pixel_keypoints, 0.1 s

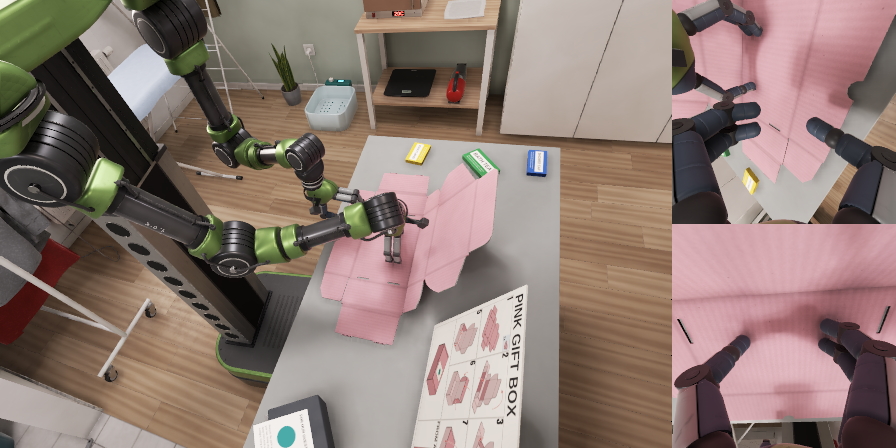R 166 54 1038, 20 60 77, -26 79 -55, 76, tips 0 -47 145, 12 47 146, -12 46 146. L 46 -21 1065, 74 57 37, -62 35 70, 45, tips 0 31 129, 12 -31 131, -12 -31 131. Base. Camera 1769, -19 -60 -78

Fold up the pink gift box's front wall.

R555494511561513508556553513t500499500i500499501m500499501 L480451507504497511521484506t500500500i500500500m500500500
